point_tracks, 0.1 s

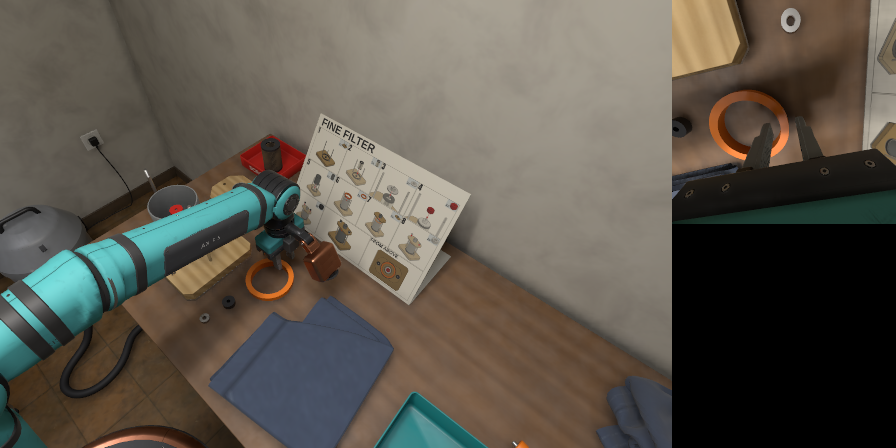R -128 86 963, -2 65 76, 65 -57 50, 32. Base. Camera 1654, 1 -65 -76
0: (278.5, 226.9, 0.871)
1: (275.4, 264.7, 0.950)
2: (290.6, 251.6, 0.976)
base: (0.000, 0.000, 0.000)

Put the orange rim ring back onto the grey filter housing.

0: (278.9, 231.9, 0.885)
1: (275.9, 268.7, 0.964)
2: (290.8, 255.7, 0.990)
